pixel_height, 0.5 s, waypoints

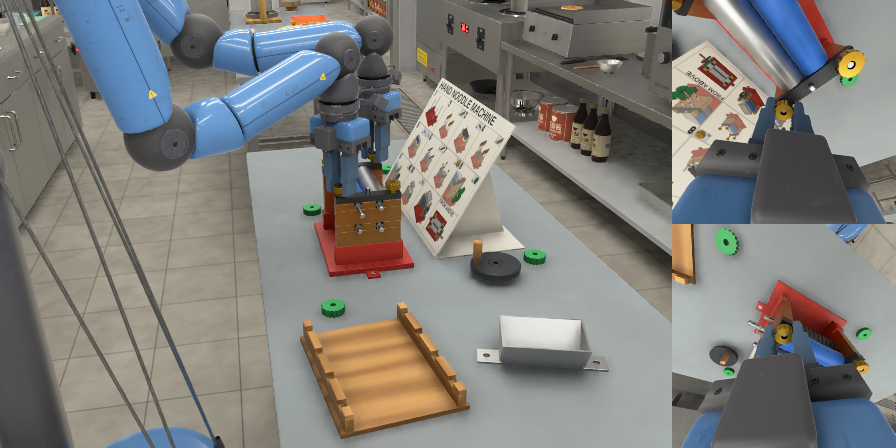R -6 438 1093, 0 100 0, -75 0 66, 26. L 60 437 1257, 0 100 0, -75 0 66, 26. Base. Camera 600, -2 42 91, 100 4 0

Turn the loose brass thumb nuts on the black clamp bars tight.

R341185161500486500515 L374152163500486500515 B500500500
